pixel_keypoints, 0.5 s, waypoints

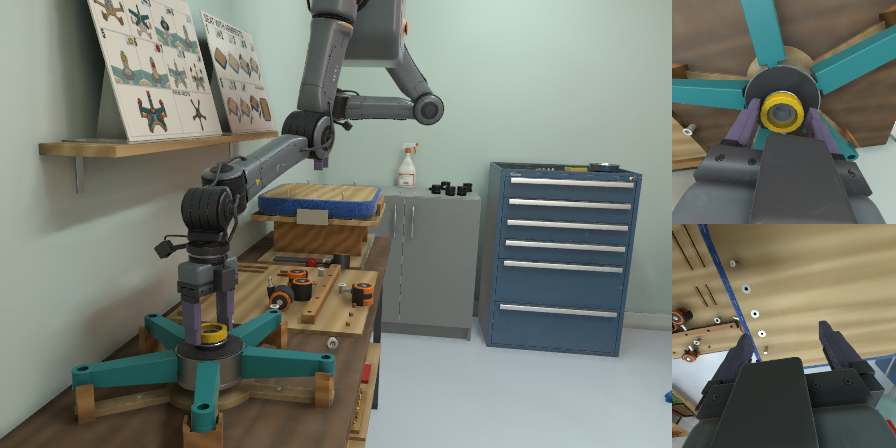R -48 -194 1833, -3 98 19, 15 -19 97, 94. L -216 180 945, -3 98 19, -52 15 -84, 65. Base. Camera 474, 3 -98 -19

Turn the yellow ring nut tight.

L372554500360667500385645500
